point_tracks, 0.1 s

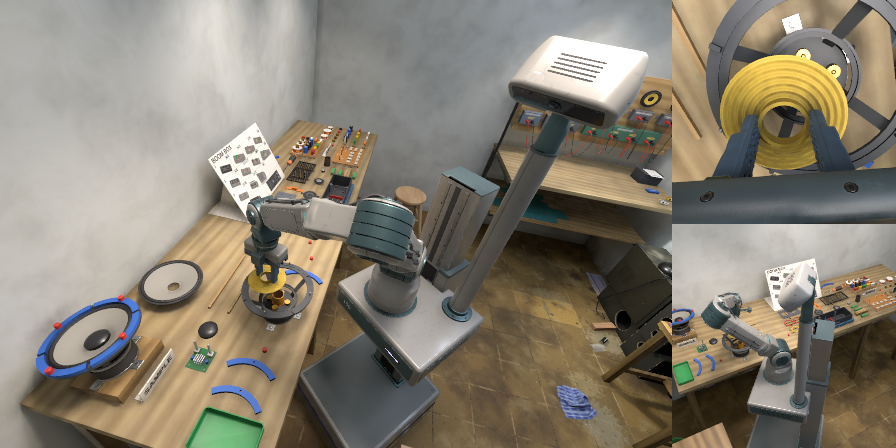R -199 146 901, -11 78 61, 89 36 -30, 41. Base. Camera 848, 10 -78 -62
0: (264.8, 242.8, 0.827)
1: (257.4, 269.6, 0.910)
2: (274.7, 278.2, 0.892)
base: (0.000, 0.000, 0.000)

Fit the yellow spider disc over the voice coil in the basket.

0: (275.8, 253.7, 0.843)
1: (268.5, 279.5, 0.925)
2: (284.0, 287.2, 0.908)
